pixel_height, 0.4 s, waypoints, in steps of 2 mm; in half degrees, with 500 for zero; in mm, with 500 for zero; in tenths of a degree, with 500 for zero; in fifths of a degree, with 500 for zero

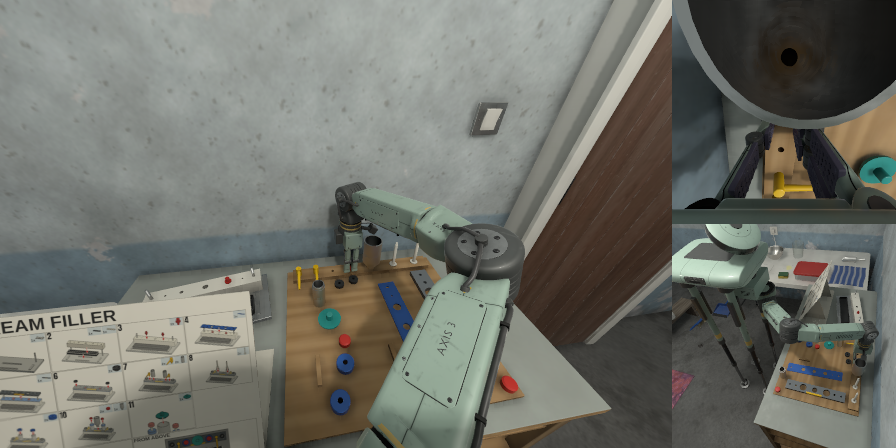R 43 532 565, 0 100 0, 24 0 -97, 24. Base. Head -9 34. Camera 1361, 0 55 83, 100 0 0

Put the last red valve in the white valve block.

R348262414500500500483 B500500500
